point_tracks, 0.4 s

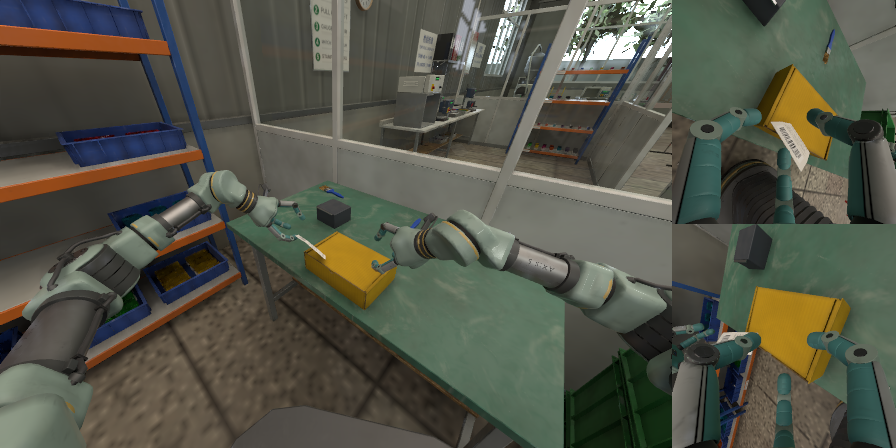R 127 73 593, -36 21 91, 33 94 -9, 61, tips 0 -38 147, 33 19 147, -33 20 146. L -133 8 706, 65 41 64, 62 -77 -13, 59, tips 0 38 147, 33 -19 146, -32 -18 146. Base. Camera 561, 0 -84 -54
0: (413.9, 245.3, 0.484)
1: (377.7, 236.3, 0.596)
2: (388.2, 265.3, 0.589)
3: (0.000, -0.038, 0.147)
4: (0.033, 0.019, 0.147)
5: (-0.033, 0.020, 0.146)
10: (260.0, 208.2, 0.629)
11: (300.3, 215.9, 0.701)
12: (285.4, 235.1, 0.711)
13: (0.000, 0.038, 0.147)
14: (0.033, -0.019, 0.146)
15: (-0.032, -0.018, 0.146)
base: (0.000, 0.000, 0.000)

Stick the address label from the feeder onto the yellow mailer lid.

0: (414.2, 245.3, 0.484)
1: (378.0, 236.3, 0.596)
2: (388.5, 265.3, 0.589)
5: (-0.033, 0.019, 0.146)
10: (260.0, 208.2, 0.629)
11: (300.5, 215.7, 0.701)
12: (285.3, 235.3, 0.711)
13: (0.000, 0.037, 0.146)
15: (-0.033, -0.019, 0.146)
